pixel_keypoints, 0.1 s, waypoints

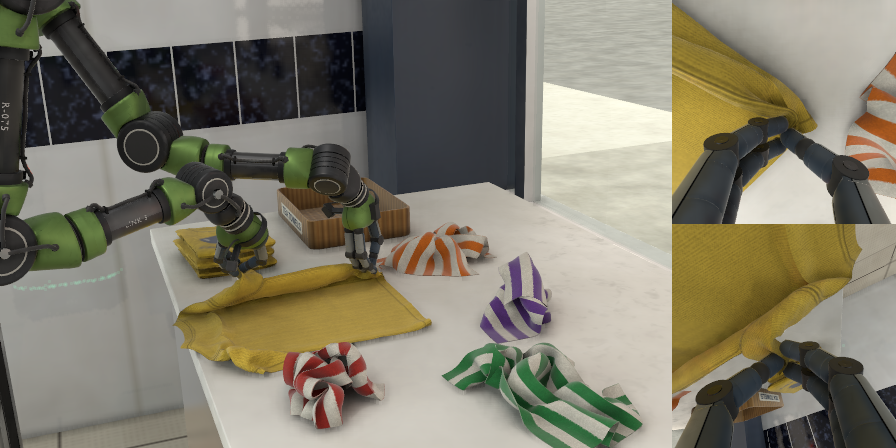R -180 78 1581, -15 56 81, -98 -16 -7, 0, tips 0 -8 145, 12 5 147, -12 5 147. L 66 81 1698, 16 93 34, 58 -37 73, 0, tips 0 5 145, 12 -5 146, -12 -4 147. Base. Camera 644, -5 -95 -30

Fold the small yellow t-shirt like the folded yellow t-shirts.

R408517492412575491398572491t500525486i500480490m500481490 L524479496537559497529567495t500476486i500519490m500521488 B500500500
